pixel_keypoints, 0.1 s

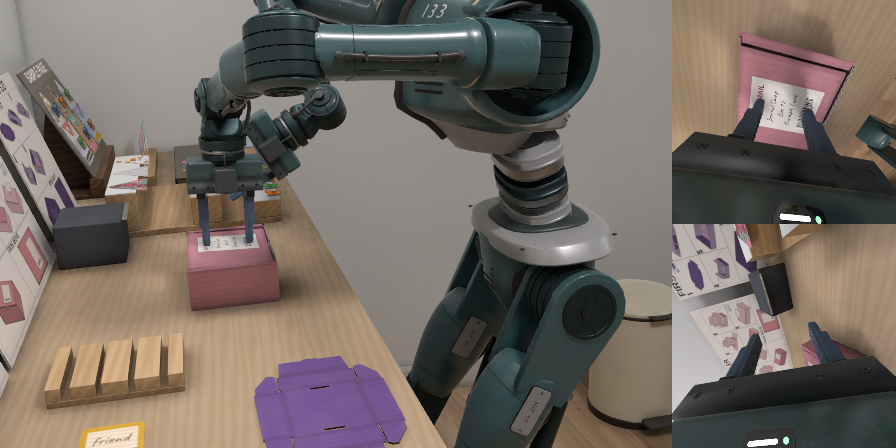R -190 -81 1371, -83 56 0, 53 78 34, 66. L -165 17 1238, 2 96 29, 98 -7 17, 54. Base. Camera 451, -5 -95 -30

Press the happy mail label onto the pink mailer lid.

R438362502365391502394451502 L383379482415492486363498485 B500500500
